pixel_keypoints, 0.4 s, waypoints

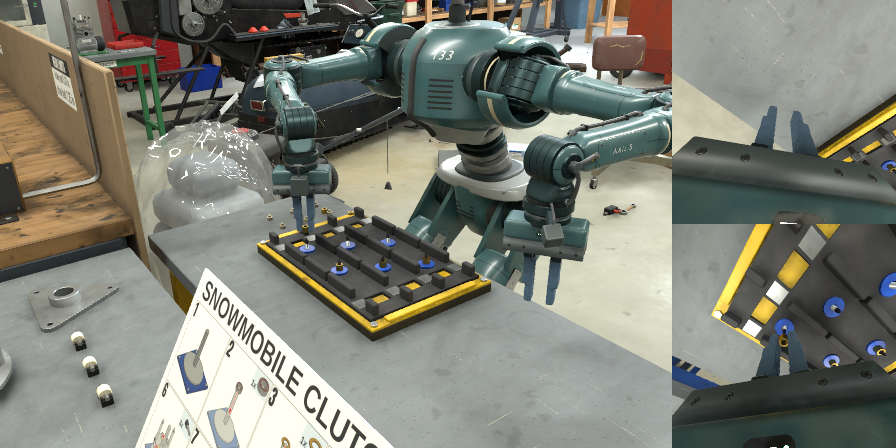R -61 1 1250, 5 92 39, 99 0 -11, 12. L 306 104 930, 4 92 39, -89 -14 43, 21. Base. Camera 585, -5 -91 -40

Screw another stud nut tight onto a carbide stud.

R466422502464505502475505503 B500500500
